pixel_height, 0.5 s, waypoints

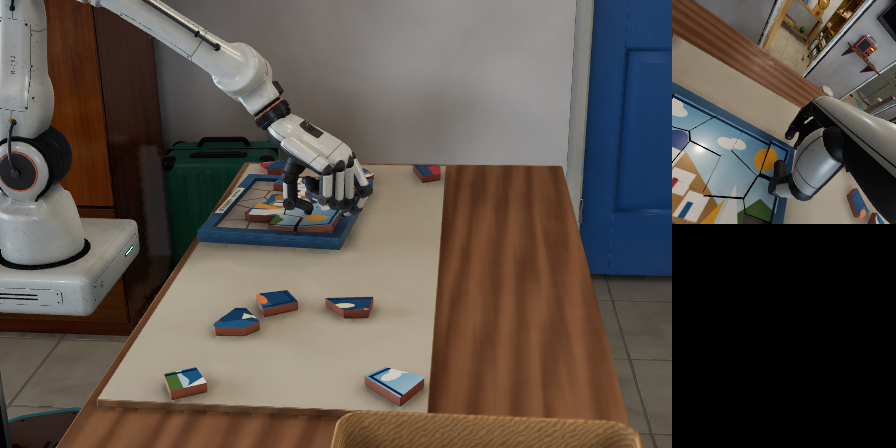R -37 641 1648, 0 100 0, 95 0 -30, 27, tips 23 33 155, 23 101 157, 9 62 105, -14 57 94, -30 55 85. Base. Camera 697, -1 37 93, 100 3 0

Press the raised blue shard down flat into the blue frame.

R323222044500500500501t500500500i500500500m500500500r500500500l501500500
